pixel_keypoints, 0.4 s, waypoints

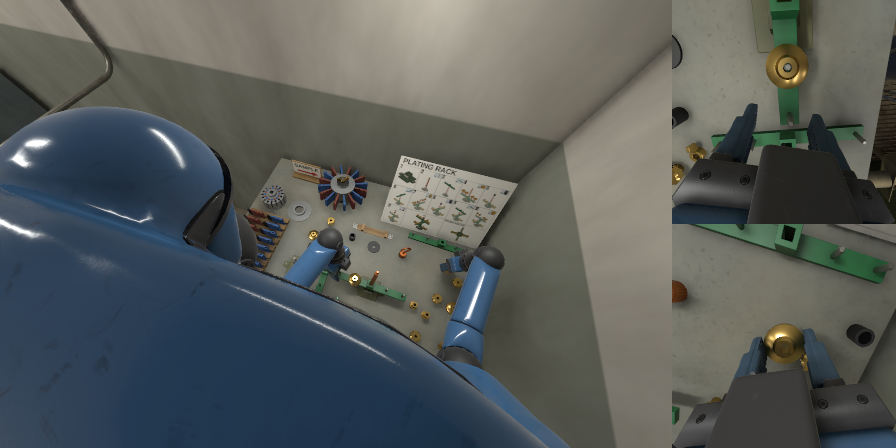R 434 163 867, -1 28 96, 100 -9 4, 46. L 18 171 846, 16 55 82, -56 73 -39, 61. Base. Camera 1752, 0 -48 -88

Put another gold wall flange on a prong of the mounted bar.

R609578429585587433598577443 L478517559476551558488527556 B500500500
